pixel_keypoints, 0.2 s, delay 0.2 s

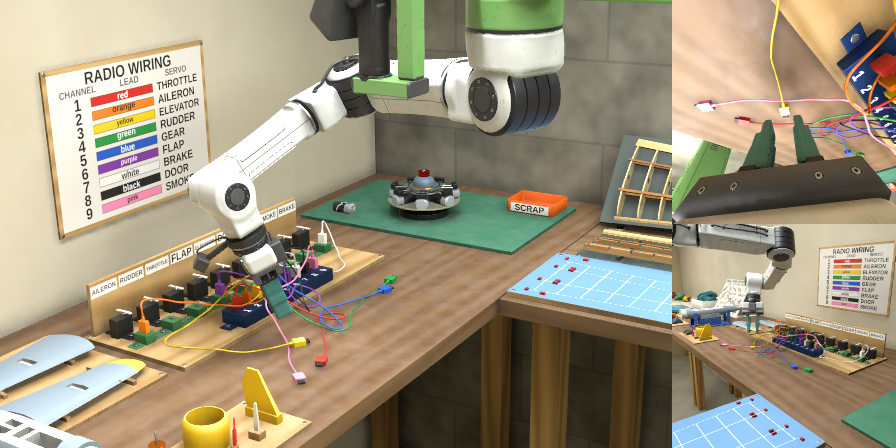R -97 141 1771, 36 85 39, -33 -28 90, 28. Base. Camera 756, -3 -95 -31

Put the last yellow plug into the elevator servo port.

R417539502450632502442617502 B500500500
